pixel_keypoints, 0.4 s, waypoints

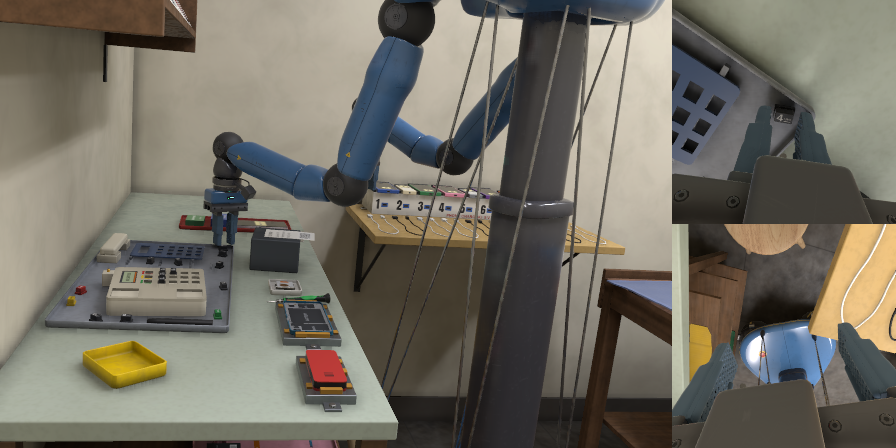R 63 -111 2026, -8 97 21, 82 -5 57, 94. L -272 37 1689, -8 98 21, 83 -5 56, 24. Base. Camera 441, 8 -97 -21

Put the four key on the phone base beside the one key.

R524381500 L390453501394524499382526503 B500500500
